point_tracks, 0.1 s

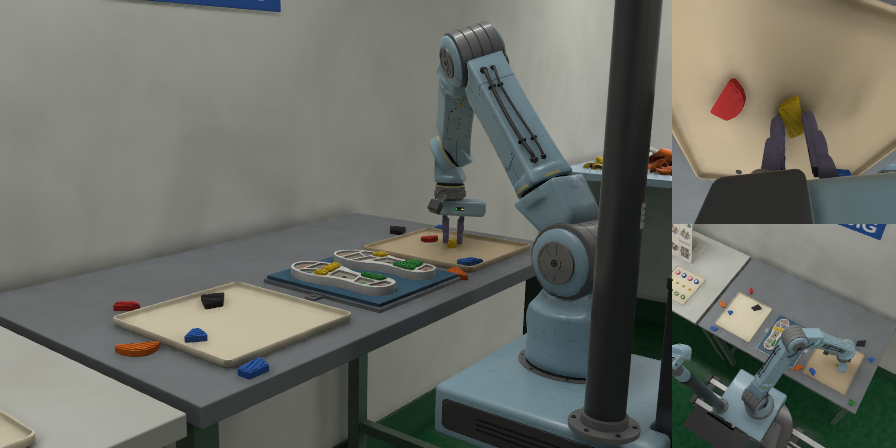R 250 30 1627, 0 98 20, 96 5 -26, 19. Base. Camera 382, 0 -98 -20
0: (449.3, 183.0, 1.603)
1: (438.9, 236.1, 1.632)
2: (456.3, 237.1, 1.622)
base: (0.000, 0.000, 0.000)

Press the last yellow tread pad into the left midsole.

0: (446.8, 177.1, 1.593)
1: (438.1, 230.6, 1.622)
2: (452.1, 231.5, 1.613)
